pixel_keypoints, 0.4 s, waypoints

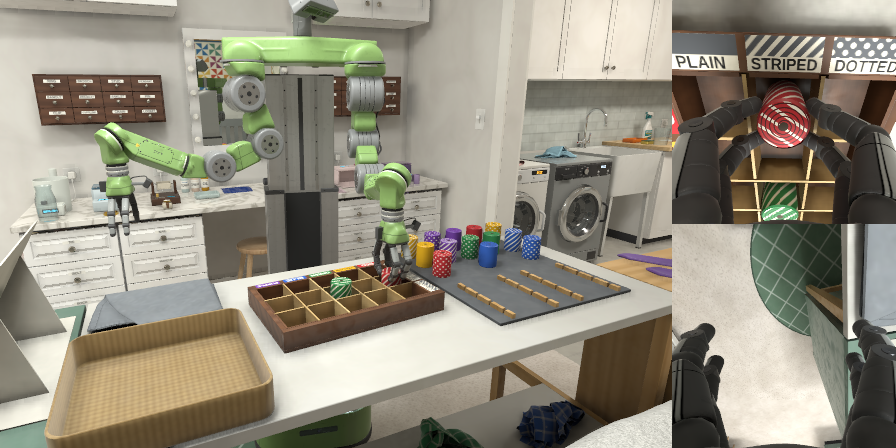R -630 2 1341, 1 96 27, 22 26 -94, 126, tips 18 -74 147, 18 74 147, -18 74 147, -18 -74 147. L 150 132 1222, 1 96 27, 45 23 -86, 40, tips 19 28 146, 18 -28 146, -18 -25 147, -18 24 147. Base. Camera 535, -1 -96 -27

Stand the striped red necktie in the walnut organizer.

R284441500295490500284510500t500500500i500500500m500500500r500500500 L555509501561578496547564505t500506500i500494500m500490500r500510500
